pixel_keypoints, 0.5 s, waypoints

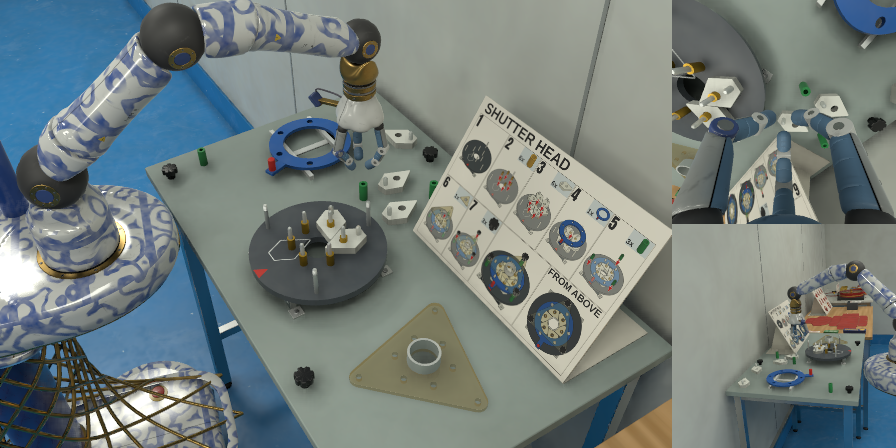R 46 -124 1379, 3 74 67, 82 -40 40, 21, tips 0 -19 146, 16 9 147, -16 9 147. Base. Camera 994, -4 -72 -69

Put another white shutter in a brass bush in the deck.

R537312522530386532546391512t500500500i500500499m501500499 B500500500
